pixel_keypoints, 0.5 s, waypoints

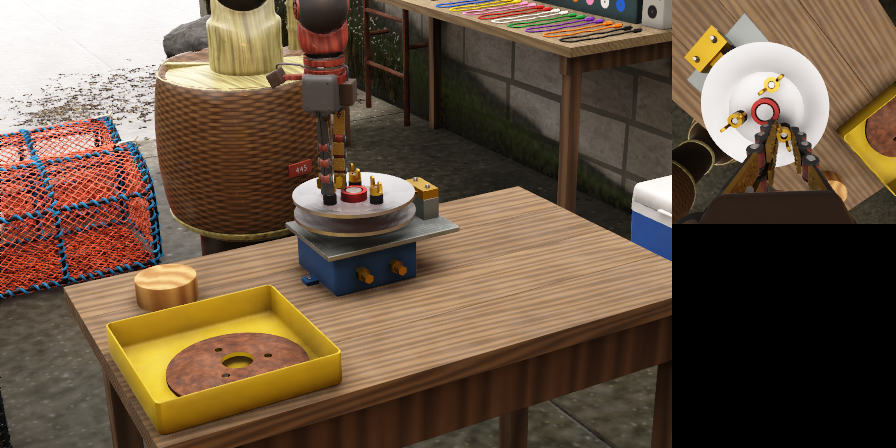R -10 -71 1662, 4 93 37, -25 37 -89, 19. Base. Camera 727, -4 -93 -37

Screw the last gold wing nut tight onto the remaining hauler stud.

R489325500498432491486434510 B500500500
